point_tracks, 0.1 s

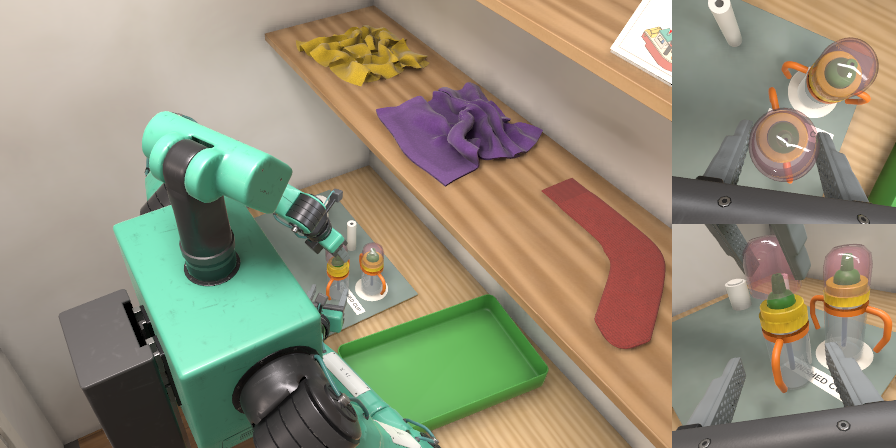R -17 171 1587, 22 -50 84, 98 12 -18, 70. L 1 67 1608, 33 44 84, 67 51 -54, 55. Base. Camera 1339, -1 -72 -69
0: (316.3, 321.6, 1.487)
1: (310.6, 288.9, 1.595)
2: (345.8, 294.0, 1.579)
10: (318.7, 229.2, 1.508)
11: (345.5, 257.5, 1.588)
12: (325.7, 241.8, 1.628)
base: (0.000, 0.000, 0.000)

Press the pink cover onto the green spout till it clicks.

0: (316.3, 321.7, 1.487)
1: (310.6, 288.9, 1.595)
2: (345.8, 294.1, 1.579)
10: (319.1, 230.3, 1.510)
11: (344.4, 257.3, 1.593)
12: (327.3, 243.9, 1.628)
